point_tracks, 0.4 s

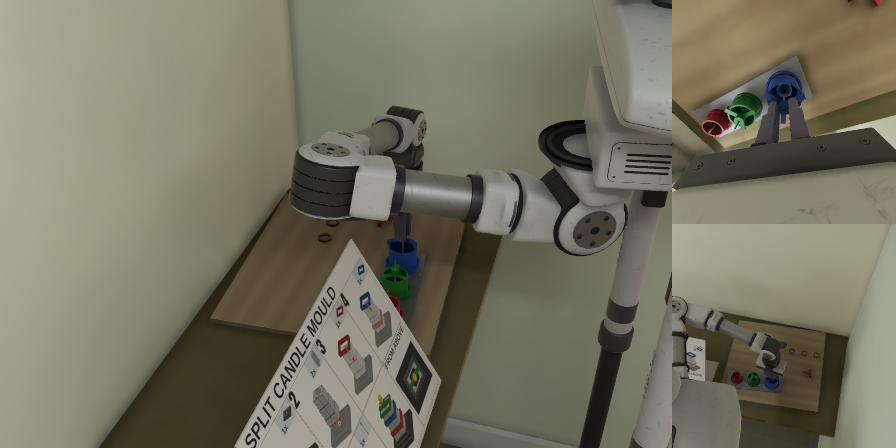R 126 15 1536, 4 82 57, 45 -52 73, 14. Base. Camera 988, -4 -82 -57
0: (402.4, 176.5, 1.468)
1: (398.2, 235.5, 1.523)
2: (405.3, 225.9, 1.548)
base: (0.000, 0.000, 0.000)

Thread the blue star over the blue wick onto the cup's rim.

0: (402.3, 183.8, 1.476)
1: (398.7, 241.5, 1.534)
2: (404.7, 233.2, 1.555)
